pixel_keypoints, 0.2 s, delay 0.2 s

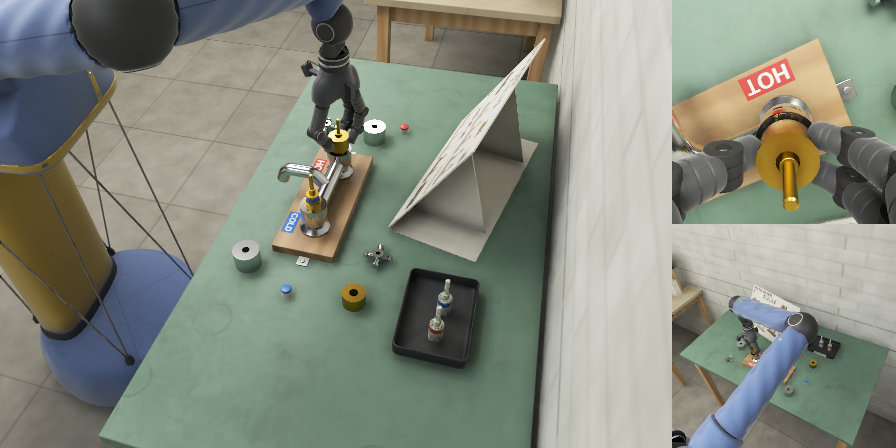R 3 -184 1259, 4 69 72, 70 -54 47, 32, tips 0 -27 176, 15 27 177, -15 28 178. Base. Camera 894, -3 -69 -72

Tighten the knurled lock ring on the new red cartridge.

R498300500492371509509370491t500525490i500482494m500479493 B500500500
